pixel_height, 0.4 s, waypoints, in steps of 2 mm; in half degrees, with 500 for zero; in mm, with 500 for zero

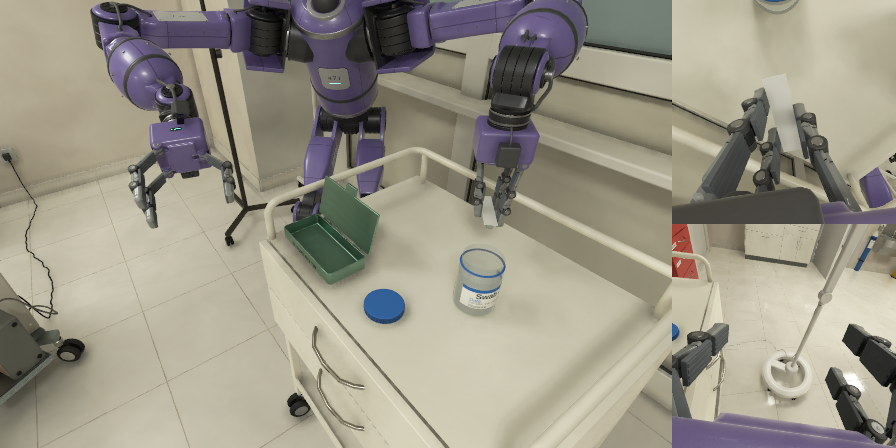R -252 338 529, 28 34 -90, -96 0 -29, 116. L 272 425 621, 0 100 0, -98 0 19, 23. Camera 1259, -3 59 81, 100 4 0

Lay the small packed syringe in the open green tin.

R188204460500500500501 L463190444500479499499
